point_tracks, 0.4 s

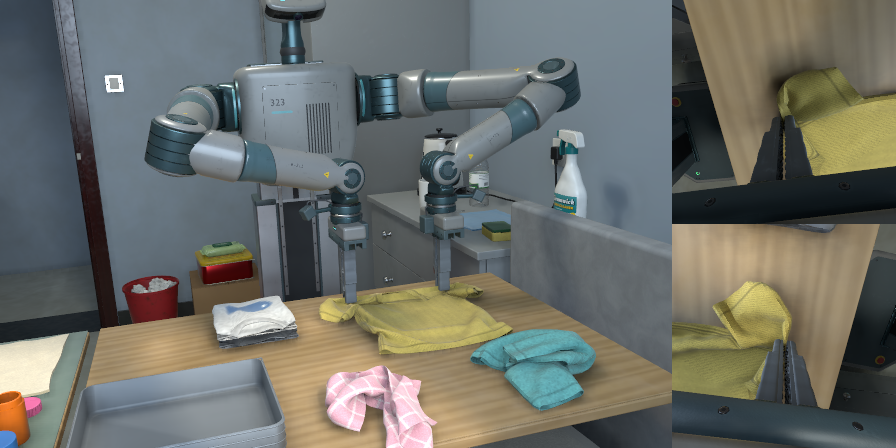R 29 154 1334, 6 97 22, -26 -20 94, 4. L 236 133 1384, 6 97 23, 26 21 -94, 4. Base. Camera 478, -5 -97 -23
0: (345.9, 240.8, 1.307)
1: (350.4, 296.8, 1.323)
2: (347.2, 293.3, 1.345)
10: (440.5, 230.3, 1.357)
11: (443.8, 284.4, 1.373)
12: (439.2, 281.1, 1.396)
base: (0.000, 0.000, 0.000)

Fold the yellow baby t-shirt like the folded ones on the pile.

0: (344.6, 228.4, 1.310)
1: (351.6, 287.1, 1.307)
2: (343.6, 278.6, 1.366)
10: (438.5, 218.4, 1.361)
11: (445.5, 274.8, 1.359)
12: (433.9, 267.1, 1.417)
